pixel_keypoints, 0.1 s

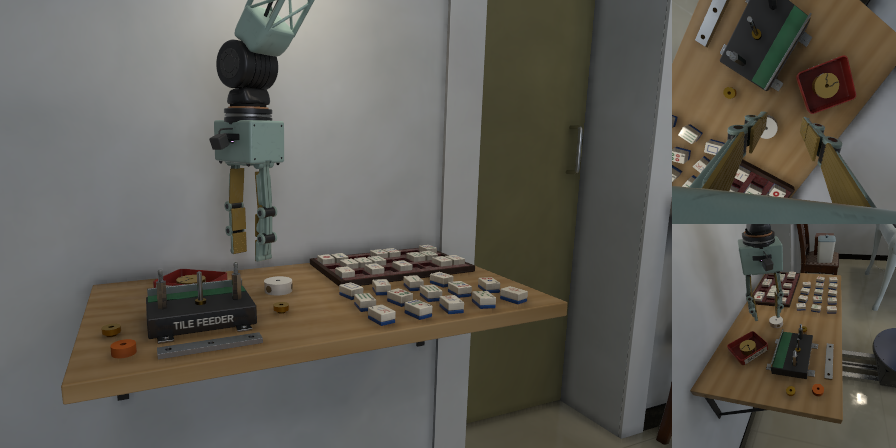R -169 40 972, -2 98 19, -72 -14 68, 68. Camera 312, 0 -98 -18

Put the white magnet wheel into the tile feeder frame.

R432447503444544494425530509
